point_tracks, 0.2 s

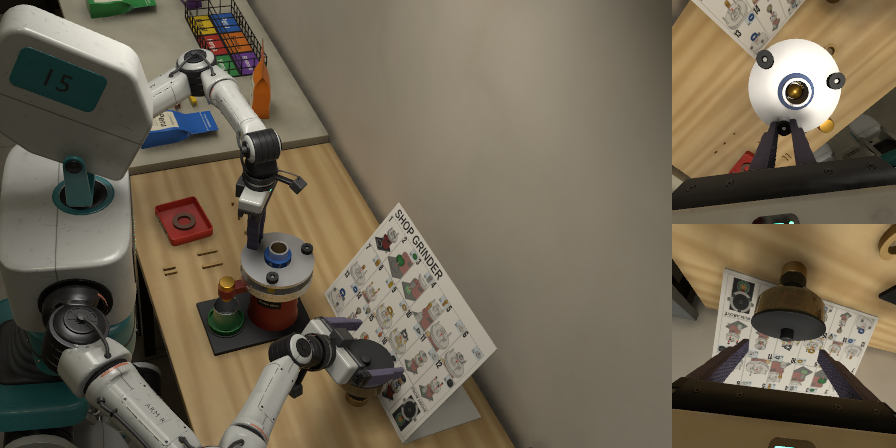R 80 252 1592, 62 9 78, -58 -62 53, 128. L -175 32 1705, -12 71 70, -23 66 -71, 23. Base. Camera 1434, 12 -71 -70
0: (337.7, 349.7, 1.499)
1: (397.2, 373.9, 1.553)
2: (353.0, 322.4, 1.632)
10: (257.2, 197.3, 1.622)
11: (251.1, 244.5, 1.690)
12: (257.1, 231.2, 1.721)
base: (0.000, 0.000, 0.000)

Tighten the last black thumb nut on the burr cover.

0: (337.7, 349.7, 1.499)
1: (397.1, 373.8, 1.553)
2: (352.9, 322.4, 1.632)
10: (257.1, 197.6, 1.621)
11: (250.6, 240.3, 1.699)
12: (257.3, 235.9, 1.711)
